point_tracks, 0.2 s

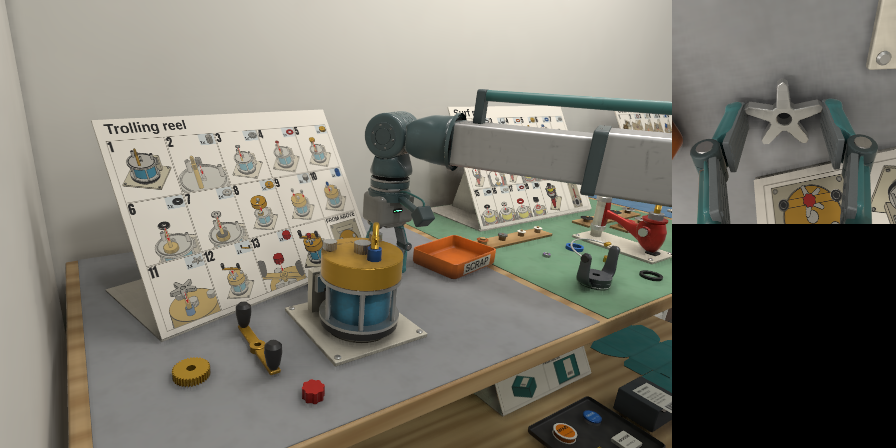R 83 75 782, -3 95 32, -87 13 -48, 55. Base. Camera 336, 3 -95 -32
0: (387.6, 199.4, 0.744)
1: (400.1, 262.7, 0.800)
2: (364.8, 270.3, 0.764)
base: (0.000, 0.000, 0.000)

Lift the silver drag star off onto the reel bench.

0: (387.3, 201.9, 0.745)
1: (398.3, 265.2, 0.799)
2: (366.3, 272.3, 0.766)
